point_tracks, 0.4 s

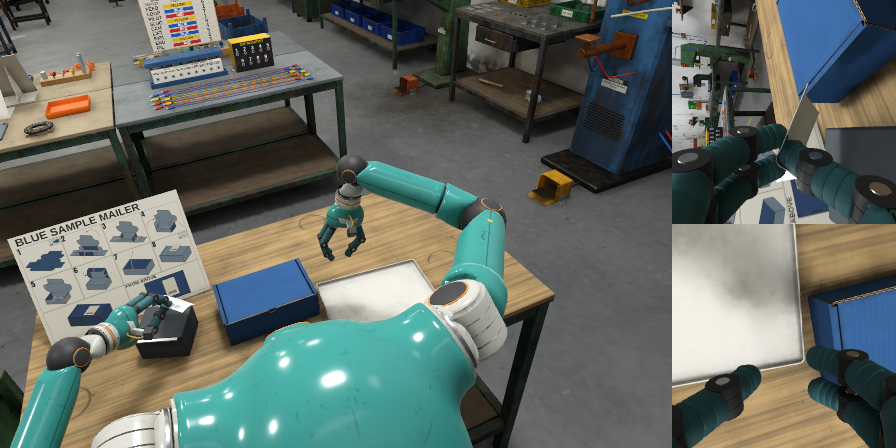R 9 70 1152, -12 81 58, -96 4 -26, 29, tips 0 -24 145, 12 22 146, -12 23 146. L -392 187 1038, 38 -23 90, -1 97 25, 0, tips 0 5 145, 12 -6 145, -12 -5 146. Base. Camera 1739, -7 -80 -59
0: (344.8, 211.5, 1.083)
1: (347.9, 250.3, 1.159)
2: (329.0, 251.5, 1.146)
3: (0.000, -0.024, 0.145)
4: (0.012, 0.022, 0.146)
5: (-0.012, 0.023, 0.146)
10: (119.2, 328.8, 0.930)
11: (162.0, 309.7, 1.040)
12: (161.2, 301.5, 1.035)
13: (0.000, 0.005, 0.145)
14: (0.012, -0.006, 0.145)
15: (-0.012, -0.005, 0.146)
base: (0.000, 0.000, 0.000)

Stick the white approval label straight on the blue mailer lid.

0: (333.8, 210.1, 1.094)
1: (335.7, 248.6, 1.167)
2: (324.3, 249.9, 1.159)
3: (0.000, -0.016, 0.144)
4: (0.012, 0.017, 0.146)
5: (-0.012, 0.017, 0.145)
10: (180.6, 296.5, 0.970)
11: (209.1, 282.7, 1.086)
12: (207.4, 274.6, 1.083)
13: (0.000, -0.004, 0.140)
14: (0.012, 0.001, 0.143)
15: (-0.012, 0.003, 0.142)
